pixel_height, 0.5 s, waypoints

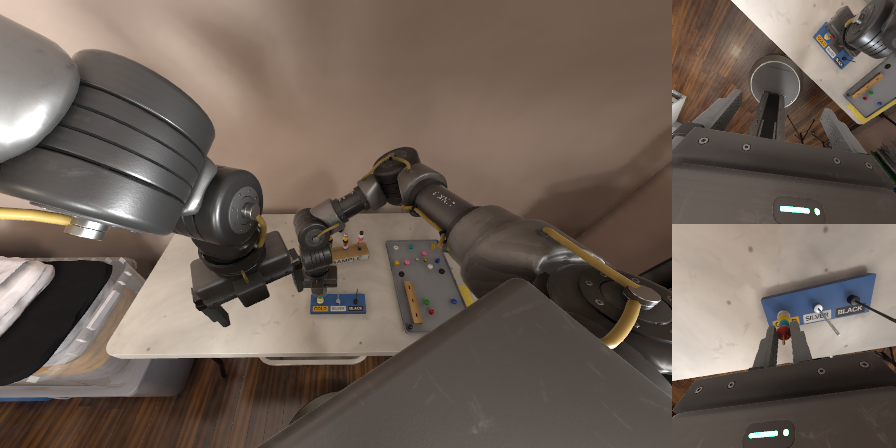R -52 682 337, 0 100 0, 100 0 2, 19. L -117 350 160, 0 100 0, 88 0 47, 110. Base. Camera 780, 0 73 68, 100 0 0

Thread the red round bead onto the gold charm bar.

R319291099500500500512 L262299430 B500500500
